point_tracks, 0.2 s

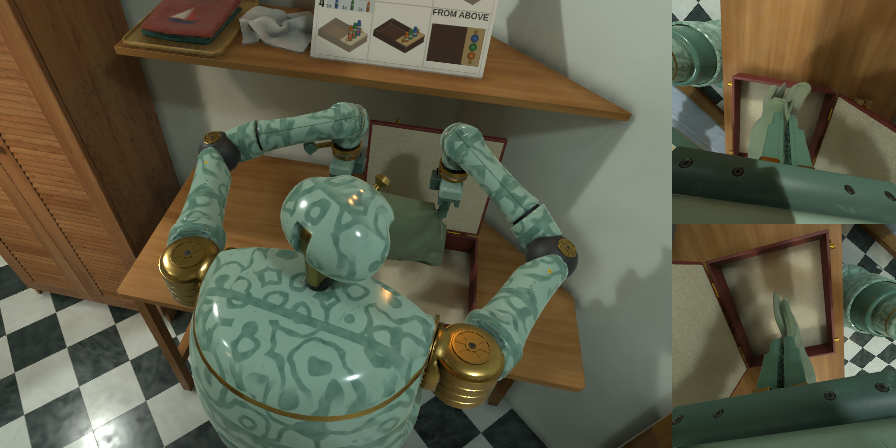R 258 -32 1140, -2 66 75, -20 74 -65, 4. L 21 -85 1182, -2 67 75, 28 -71 64, 4. Base. Camera 1184, 1 -66 -75
0: (452.0, 173.1, 1.049)
1: (442.2, 206.2, 1.147)
2: (441.6, 213.3, 1.132)
10: (345.1, 151.8, 1.093)
11: (344.8, 185.9, 1.190)
12: (342.3, 192.3, 1.174)
base: (0.000, 0.000, 0.000)

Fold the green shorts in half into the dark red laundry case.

0: (451.4, 172.8, 1.049)
1: (441.8, 206.6, 1.146)
2: (441.3, 212.5, 1.133)
10: (344.5, 151.6, 1.093)
11: (344.0, 186.3, 1.188)
12: (341.8, 191.6, 1.176)
base: (0.013, -0.044, 0.028)
